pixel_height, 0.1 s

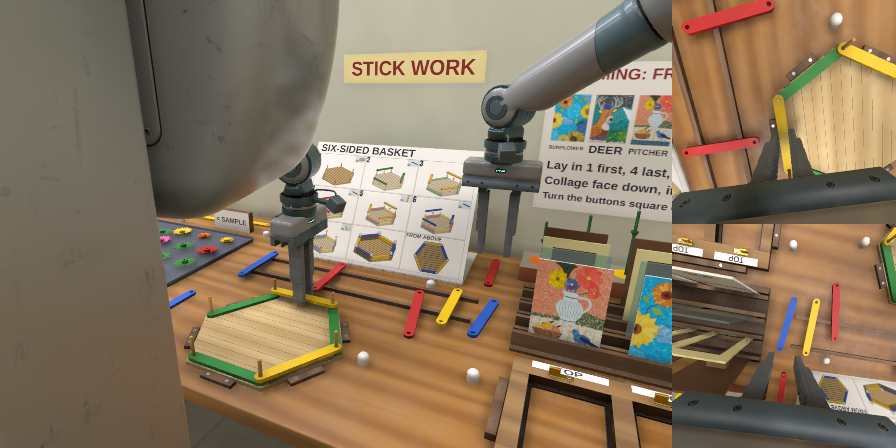R 293 318 780, 0 100 0, -90 0 44, 36. L -70 409 780, 0 100 0, -46 0 -89, 17. Base. Camera 440, 0 32 95, 100 1 0

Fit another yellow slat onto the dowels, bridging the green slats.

L302295026500500500483 B500500500
